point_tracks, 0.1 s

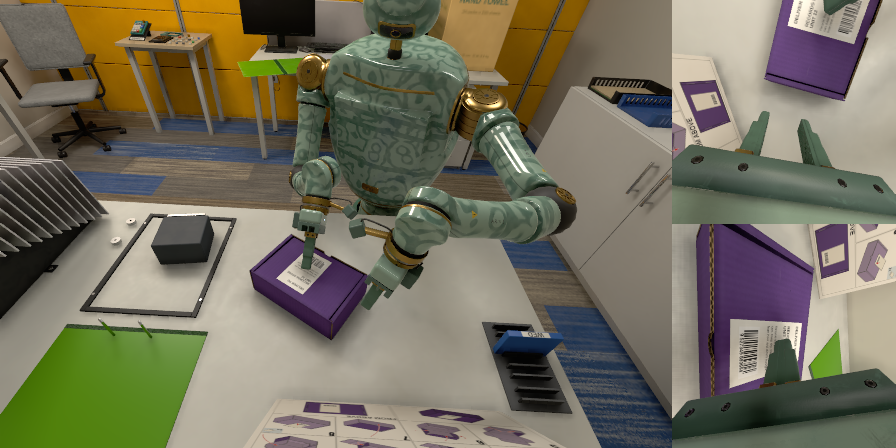R -67 92 710, -16 99 -3, -8 -5 -100, 0. L 72 134 591, -29 70 65, 51 -47 72, 40. Base. Camera 1409, 4 -73 -68
0: (314.1, 211.4, 0.714)
1: (306.4, 262.5, 0.720)
2: (304.9, 263.2, 0.700)
10: (399.4, 253.4, 0.513)
11: (378.9, 283.5, 0.613)
12: (365.6, 303.3, 0.570)
base: (0.000, 0.000, 0.000)

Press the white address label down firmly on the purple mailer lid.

0: (309.4, 217.1, 0.707)
1: (301.6, 268.6, 0.713)
2: (299.9, 269.5, 0.693)
10: (399.4, 253.6, 0.513)
11: (378.8, 283.7, 0.613)
12: (365.6, 303.4, 0.570)
